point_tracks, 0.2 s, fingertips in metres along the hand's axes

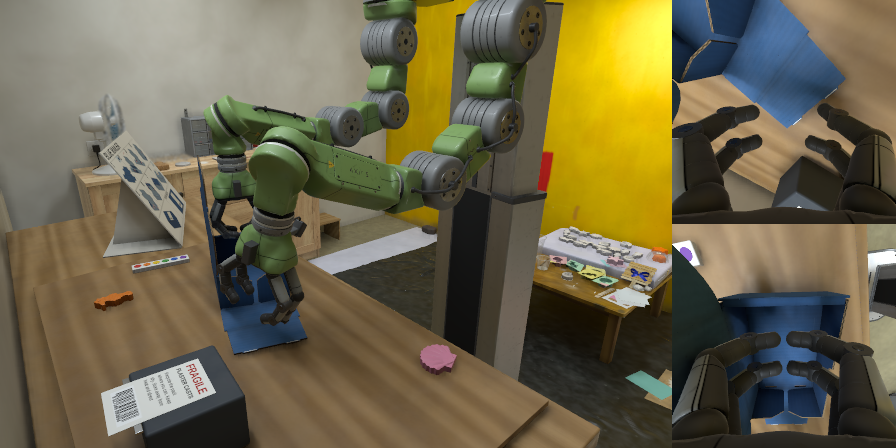R -211 27 953, 3 94 34, 94 -14 31, 5, tips 18 -10 130, 18 10 130, -18 10 131, -18 -10 130. L -129 135 701, -23 88 43, 82 41 -40, 62, tips 18 45 146, 18 -33 134, -18 -32 133, -18 33 134. Base. Camera 442, -2 -94 -34
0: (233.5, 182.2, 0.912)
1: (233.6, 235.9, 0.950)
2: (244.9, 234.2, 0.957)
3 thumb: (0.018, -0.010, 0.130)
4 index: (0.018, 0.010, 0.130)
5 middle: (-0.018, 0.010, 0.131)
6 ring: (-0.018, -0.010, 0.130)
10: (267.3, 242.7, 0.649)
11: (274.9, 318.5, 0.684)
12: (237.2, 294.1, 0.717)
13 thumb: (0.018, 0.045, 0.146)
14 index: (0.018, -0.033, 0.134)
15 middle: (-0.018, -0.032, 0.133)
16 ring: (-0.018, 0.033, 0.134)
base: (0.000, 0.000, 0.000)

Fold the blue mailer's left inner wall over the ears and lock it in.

0: (233.2, 182.4, 0.912)
1: (233.2, 236.0, 0.949)
2: (244.6, 234.4, 0.957)
4 index: (0.018, 0.011, 0.130)
5 middle: (-0.018, 0.011, 0.130)
6 ring: (-0.018, -0.010, 0.131)
10: (266.6, 251.1, 0.647)
11: (272.3, 327.5, 0.677)
12: (247.9, 302.5, 0.722)
13 thumb: (0.018, 0.035, 0.135)
14 index: (0.018, -0.030, 0.131)
15 middle: (-0.018, -0.029, 0.130)
16 ring: (-0.018, 0.029, 0.131)
